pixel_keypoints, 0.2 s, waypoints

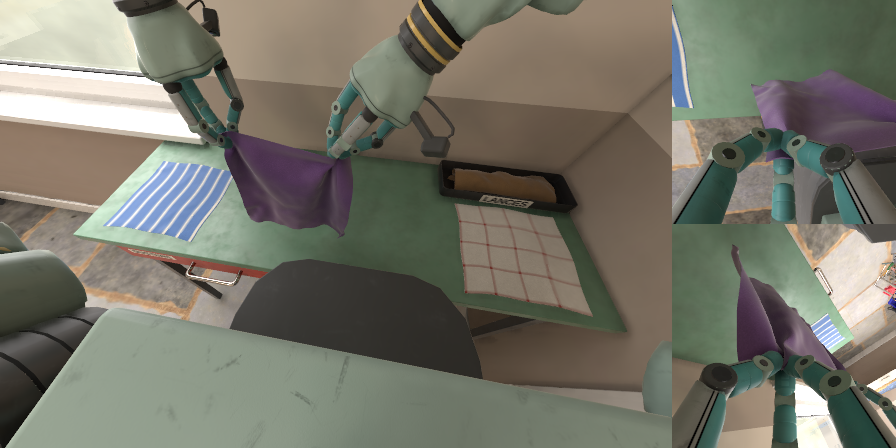R 4 -115 341, -53 39 75, -84 -15 -52, 0, tips 0 -10 148, 3 5 149, -6 4 148. L -172 -142 355, 14 57 81, 93 -35 9, 0, tips 0 4 148, 6 -4 148, -9 -5 148. Base. Head 10 56. Camera 1243, 0 -56 -83

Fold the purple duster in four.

R559282500520396536482374461t500534476i463476459m536478463 L336227500412354506369376494t500467475i461522461m539523463 B500500500
